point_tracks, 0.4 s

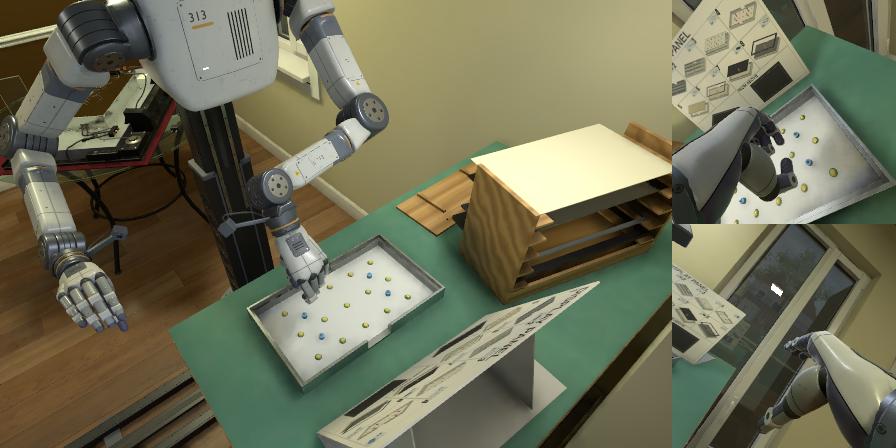R -370 167 720, 59 81 -8, 35 -34 -87, 96, tips 15 -12 123, 21 106 124, 4 106 125, -13 107 122, -28 104 102. L -68 140 852, 5 74 67, -58 -52 62, 10, tips 17 -29 107, 18 -65 108, 6 -43 74, -10 -40 66, -21 -39 60. Base. Camera 763, -5 -74 -68
0: (81.0, 263.1, 0.729)
1: (122.0, 324.4, 0.771)
2: (115.2, 315.3, 0.669)
3: (0.015, -0.012, 0.123)
4: (0.021, 0.106, 0.124)
5: (0.004, 0.106, 0.125)
6: (-0.013, 0.107, 0.122)
7: (-0.028, 0.104, 0.102)
10: (294.4, 251.1, 0.771)
11: (297.3, 287.7, 0.861)
12: (305.2, 296.9, 0.842)
13: (0.017, -0.029, 0.107)
14: (0.018, -0.065, 0.108)
15: (0.006, -0.043, 0.074)
16: (-0.010, -0.040, 0.066)
17: (-0.021, -0.039, 0.060)
base: (0.000, 0.000, 0.000)

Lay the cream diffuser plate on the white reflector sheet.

0: (81.1, 263.1, 0.729)
1: (122.0, 324.4, 0.771)
2: (115.3, 315.3, 0.669)
10: (294.4, 251.3, 0.771)
11: (297.3, 287.9, 0.861)
12: (305.1, 297.1, 0.843)
15: (0.006, -0.044, 0.074)
17: (-0.021, -0.040, 0.059)
base: (0.000, 0.027, 0.000)
